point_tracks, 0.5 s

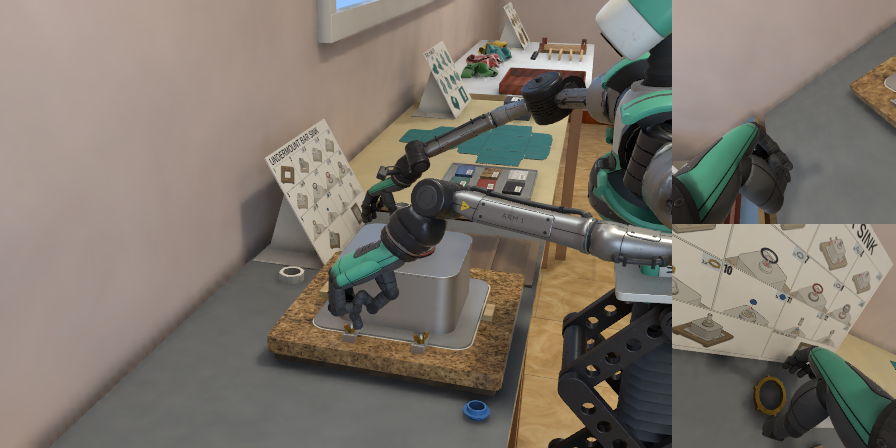R 114 -4 1977, 0 94 35, -68 -26 69, 80, tips 15 -1 124, 21 94 126, 4 94 125, -13 95 122, -28 96 107. L 31 137 1069, -1 93 36, 98 8 -20, 0, tips 22 -44 81, 17 -48 125, 6 -43 75, -10 -40 66, -22 -38 60. Base. Camera 1513, 0 -93 -36
0: (380.2, 177.1, 1.935)
1: (393.1, 226.7, 1.942)
2: (365.4, 216.7, 2.011)
3: (0.015, -0.001, 0.124)
4: (0.021, 0.094, 0.126)
5: (0.004, 0.094, 0.125)
6: (-0.013, 0.095, 0.122)
7: (-0.028, 0.096, 0.107)
10: (358.9, 241.5, 1.026)
11: (364.5, 321.7, 1.067)
12: (350.5, 320.2, 1.071)
13: (0.022, -0.044, 0.081)
14: (0.017, -0.048, 0.125)
15: (0.006, -0.043, 0.075)
16: (-0.010, -0.040, 0.066)
17: (-0.022, -0.038, 0.060)
base: (0.000, 0.000, 0.000)

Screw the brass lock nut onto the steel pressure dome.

0: (379.7, 179.1, 1.939)
1: (392.9, 228.5, 1.948)
2: (364.6, 218.5, 2.015)
5: (0.004, 0.095, 0.125)
10: (359.1, 241.4, 1.026)
11: (364.7, 321.6, 1.067)
12: (350.6, 320.1, 1.071)
13: (0.021, -0.044, 0.081)
15: (0.006, -0.043, 0.074)
17: (-0.023, -0.038, 0.060)
